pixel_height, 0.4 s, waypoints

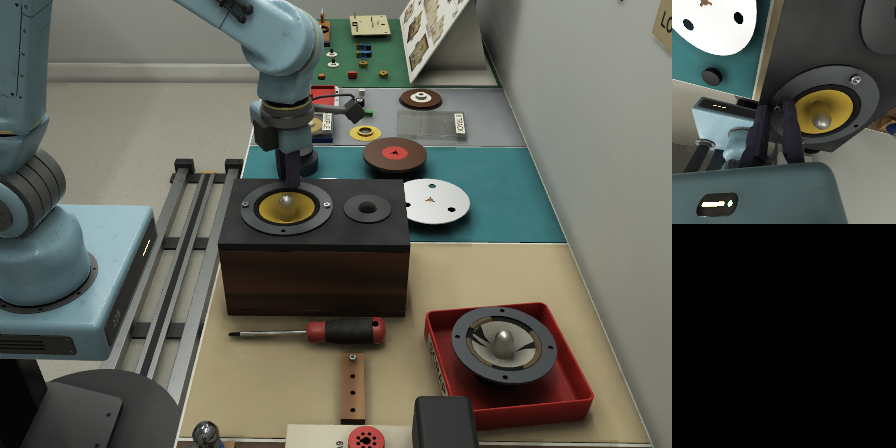R -64 496 775, 1 100 -1, 51 -1 -86, 15. Base. Camera 641, 0 60 80, 100 1 0

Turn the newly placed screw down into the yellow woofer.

R293175144500403500500 B500500500
